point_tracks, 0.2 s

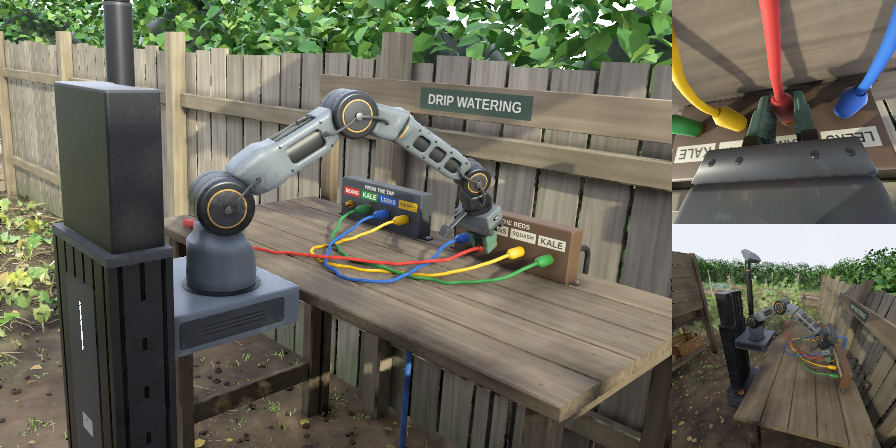R 358 47 1561, 28 82 50, -66 -22 72, 24. Base. Camera 484, 4 -97 -25
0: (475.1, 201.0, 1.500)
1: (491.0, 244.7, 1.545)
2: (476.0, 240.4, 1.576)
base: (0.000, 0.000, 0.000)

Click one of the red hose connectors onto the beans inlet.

0: (475.9, 200.7, 1.504)
1: (487.9, 243.1, 1.557)
2: (480.8, 241.1, 1.572)
